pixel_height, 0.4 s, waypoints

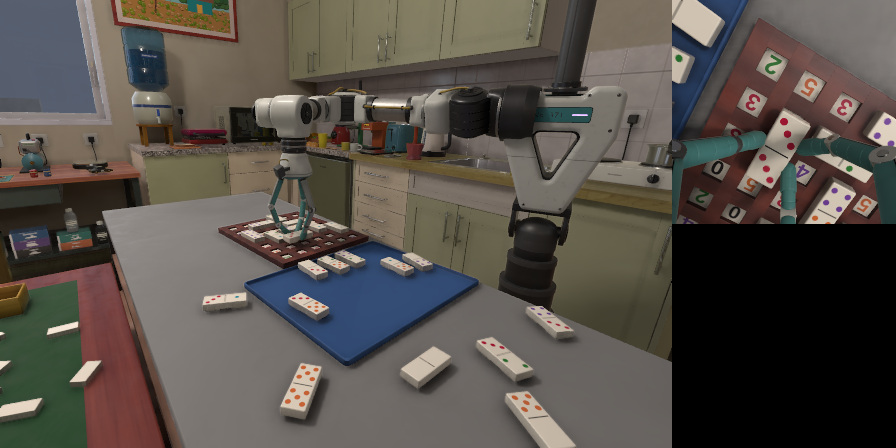R -96 287 821, 1 100 1, -68 0 73, 27, tips 0 -26 199, 12 12 197, -12 12 197. Base. Camera 330, 1 30 95, 100 -2 0

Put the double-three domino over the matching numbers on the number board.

R295238026500500500485t500515496i492490496m507491496 B500500500
